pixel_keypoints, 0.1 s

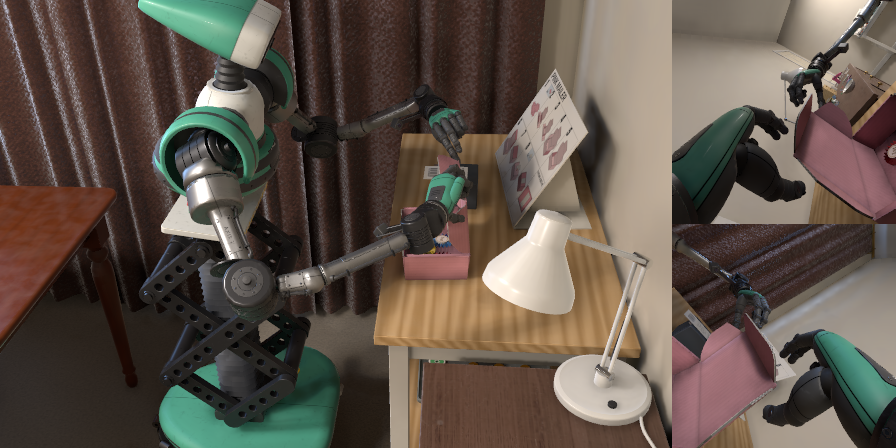R 263 -54 1569, 62 15 77, 0 -98 19, 68, tips 15 5 124, 23 88 125, 6 88 125, -10 40 66, -22 39 59. L 285 -167 1753, 42 87 -27, 20 19 96, 68, tips 15 -5 125, 23 -88 126, 7 -88 125, -10 -40 66, -21 -39 60. Base. Camera 1798, -5 -85 -52

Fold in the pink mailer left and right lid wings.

R593443503622493502621430504t500500500i501500500m500500500r500500500l501500499 L595334497619404501617388497t500500500i500500500m500500500r500500500l500500500
